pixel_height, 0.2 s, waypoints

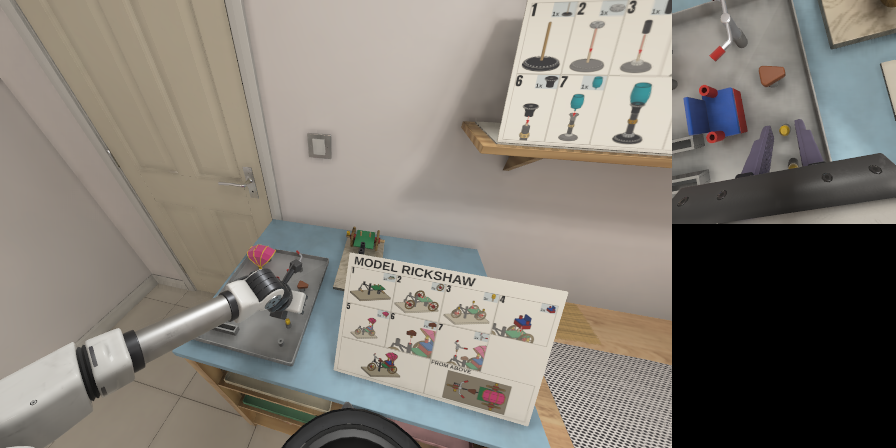R -124 587 369, 10 91 41, 97 0 -24, 29. Base. Head 9 38. Camera 626, 0 62 79, 100 0 0

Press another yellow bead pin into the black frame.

R292304040500500500471 B500500500
